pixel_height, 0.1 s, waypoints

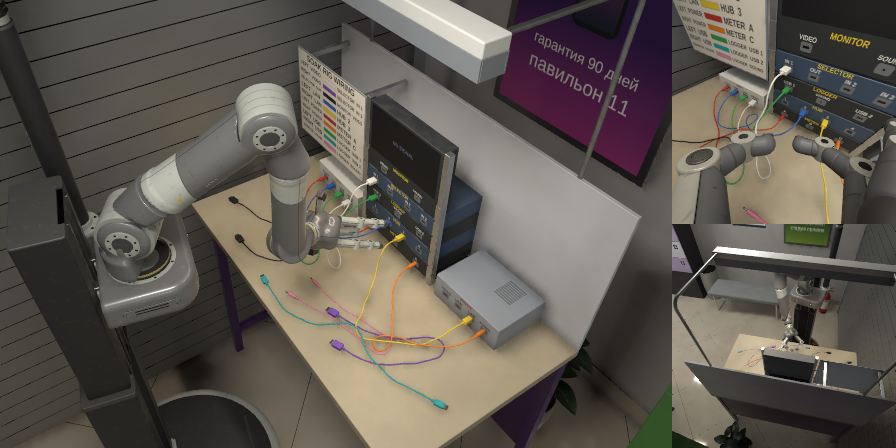R 8 1120 1200, 44 47 77, 88 -6 -47, 20, tips 0 -22 158, 30 124 157, 0 20 160, -30 125 157. Camera 1338, 0 69 73, 100 0 0

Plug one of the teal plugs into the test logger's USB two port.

R323221219491474502499t500501500i500499501m500500500r500501499
